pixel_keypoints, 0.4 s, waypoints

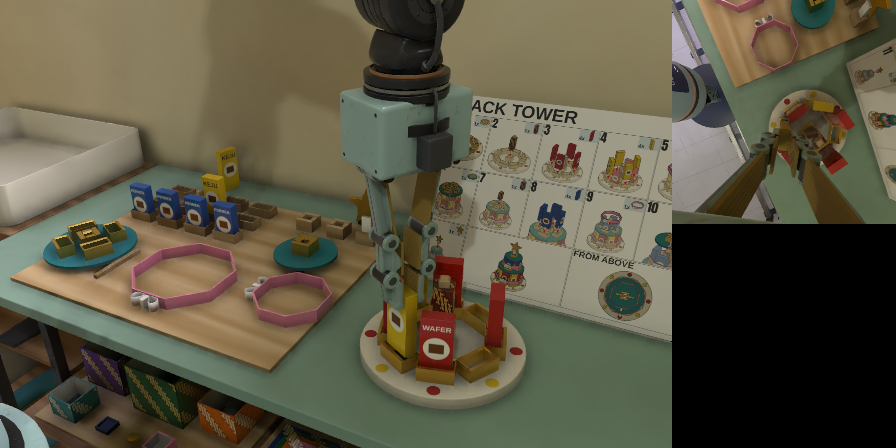R 81 73 773, 3 89 45, 86 -26 44, 17. Camera 551, -4 -89 -45

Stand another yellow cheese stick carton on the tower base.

R567479514555615514576603512
